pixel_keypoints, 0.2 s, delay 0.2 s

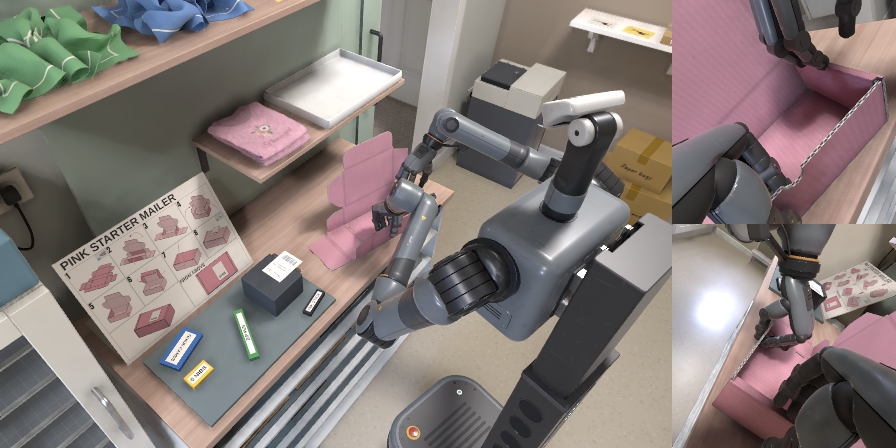R 249 -117 1516, -1 71 70, -82 40 -41, 29, tips 17 23 124, 26 70 125, 6 68 124, -15 70 121. L 161 17 1462, 6 79 61, 44 53 -73, 0, tips 15 -26 122, 23 -41 121, 6 -40 121, -13 -47 121. Base. Camera 1933, 0 -71 -71

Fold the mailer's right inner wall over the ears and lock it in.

R583403509585444510571454507t500500500i500500501m500503501r500500500 L552459502553510501550505501t501480494i499514492m500501499r500500500
